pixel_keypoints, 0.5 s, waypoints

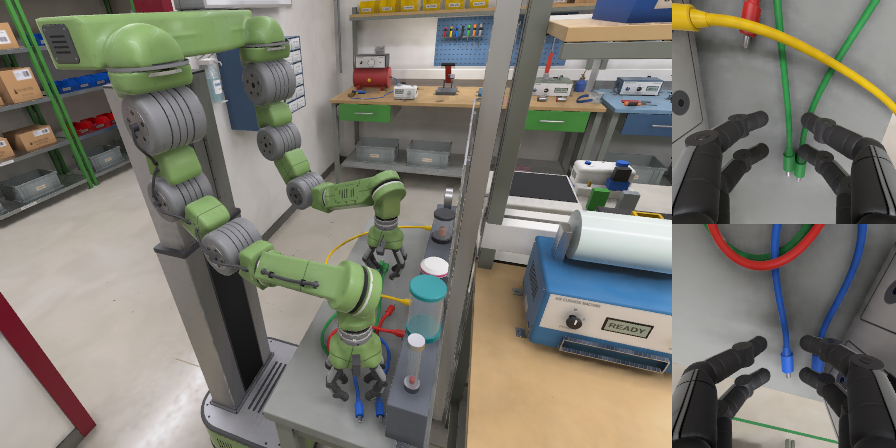R 40 319 690, 4 86 51, 100 -4 -3, 31, tips 18 -23 146, 18 23 146, -18 23 146, -18 -23 147. L 138 130 989, 5 85 52, -95 -12 29, 31, tips 18 24 146, 18 -23 147, -18 -23 146, -18 23 147. Base. Camera 681, -5 -85 -52

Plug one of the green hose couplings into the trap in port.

R520694523512753521530751523t500504500i500496500m500496500r500505500 L548514499538565501557569498t500500500i500500500m500500500r500500500
